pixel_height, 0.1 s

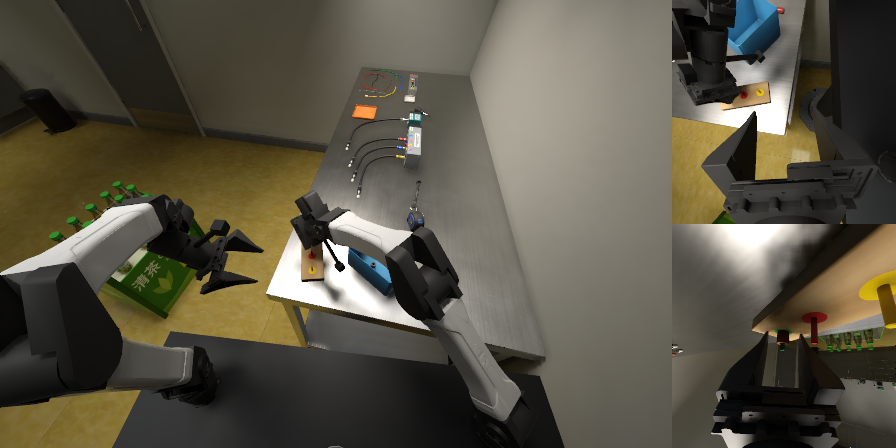R -79 669 467, -37 76 53, -82 0 -57, 41. L -183 498 283, 68 73 2, 1 2 -100, 75. Camera 701, 0 78 63, 100 0 0

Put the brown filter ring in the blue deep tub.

R311240031500500500464 L255264203
